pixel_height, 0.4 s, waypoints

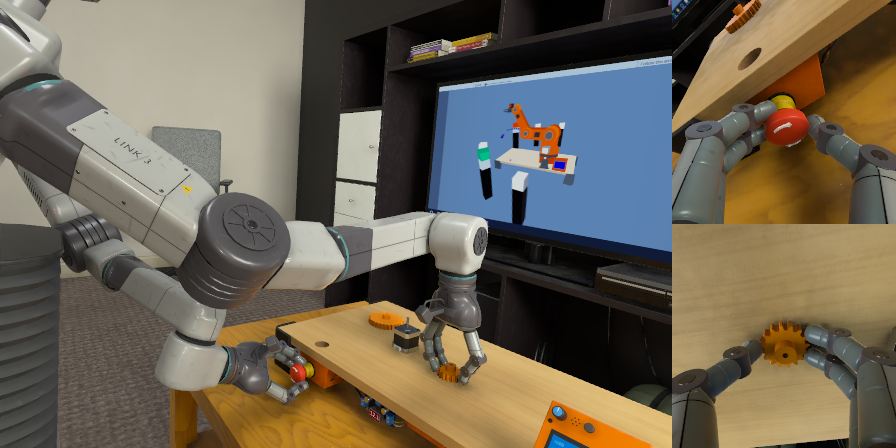R 222 350 684, 5 100 5, -56 -1 83, 36, tips 0 -27 145, 12 26 146, -12 26 146. L -49 410 751, 69 37 62, 35 57 -74, 26, tips 0 26 145, 12 -15 147, -12 -18 147. Camera 447, 1 16 99, 100 -6 0

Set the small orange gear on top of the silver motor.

R450360110500500500486t500515496i500488497m500488497 L297371036500500501485t500485495i500514495m500512496
